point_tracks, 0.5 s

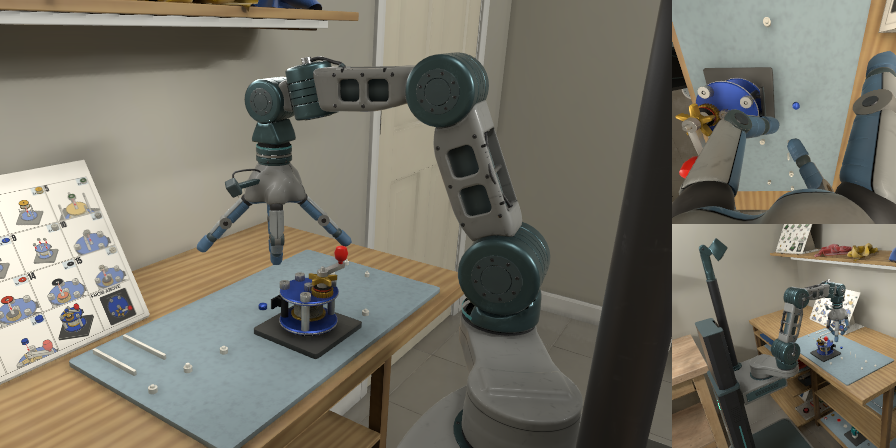R -106 47 1030, -2 95 32, -16 -32 93, 23, tips 0 -22 157, 123 0 139, 0 20 156, -124 0 138. Base. Camera 507, 2 -95 -32
0: (273.5, 183.4, 0.992)
1: (275.3, 254.3, 1.010)
2: (273.8, 245.4, 1.051)
3: (0.000, -0.022, 0.157)
4: (0.123, 0.000, 0.139)
5: (0.000, 0.020, 0.156)
6: (-0.124, 0.000, 0.138)
base: (0.000, 0.000, 0.000)

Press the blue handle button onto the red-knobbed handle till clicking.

0: (260.3, 217.8, 1.021)
1: (264.0, 286.3, 1.039)
2: (258.3, 275.8, 1.081)
3: (0.000, -0.023, 0.157)
4: (0.124, 0.000, 0.138)
5: (0.000, 0.023, 0.158)
6: (-0.122, 0.000, 0.140)
